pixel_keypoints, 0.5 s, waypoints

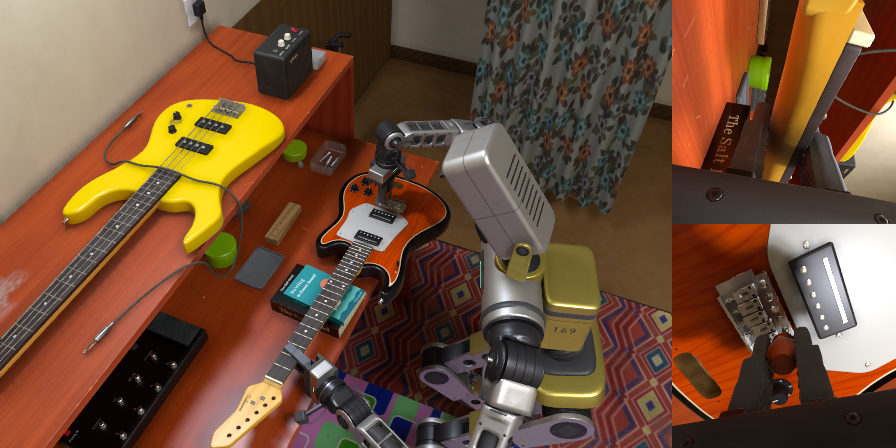R 136 -77 1811, 0 72 70, -61 55 -57, 17. L -104 294 1486, -68 -51 53, 0 -72 -69, 22. Base. Camera 1368, -3 -68 -73

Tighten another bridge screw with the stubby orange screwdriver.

R548408500551460493541458507 L489743502454688507454695497 B500500500
